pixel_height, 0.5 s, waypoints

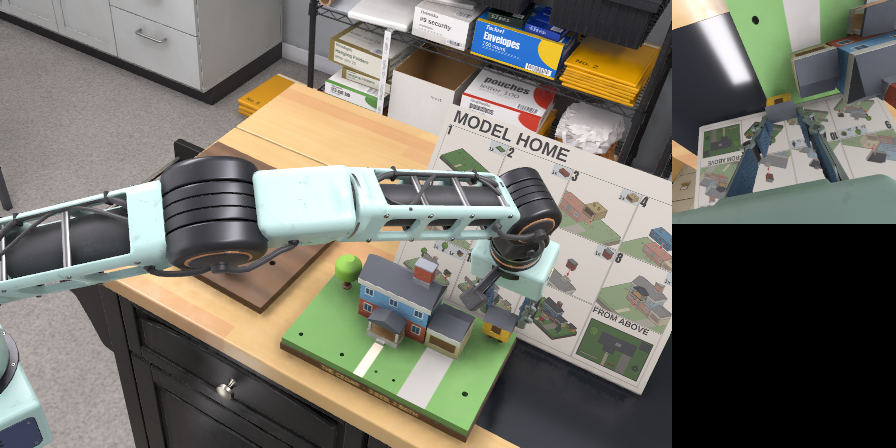R 290 772 705, 18 93 31, -86 1 50, 43. Base. Camera 865, 4 66 75, 100 -6 0

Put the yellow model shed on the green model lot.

R503309086500500500490 B500500500
